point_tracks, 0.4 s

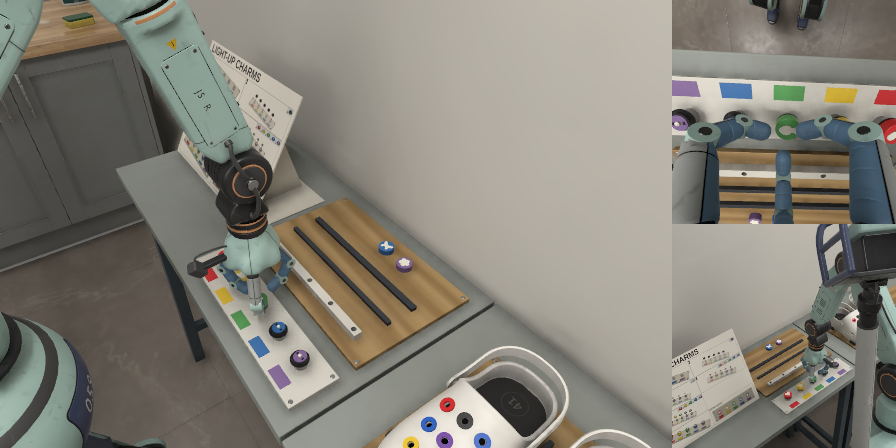R -129 121 810, 2 78 63, -12 -62 77, 32, tips 0 -24 133, 21 11 132, -21 11 133. Base. Camera 640, -2 -78 -63
0: (249.6, 240.9, 0.735)
1: (258.6, 306.2, 0.790)
2: (258.7, 283.5, 0.830)
3: (0.000, -0.024, 0.133)
4: (0.021, 0.011, 0.132)
5: (-0.021, 0.011, 0.133)
base: (0.000, 0.000, 0.000)

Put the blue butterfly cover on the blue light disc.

0: (269.8, 256.6, 0.702)
1: (277.9, 323.8, 0.757)
2: (276.6, 299.3, 0.797)
5: (-0.022, 0.011, 0.133)
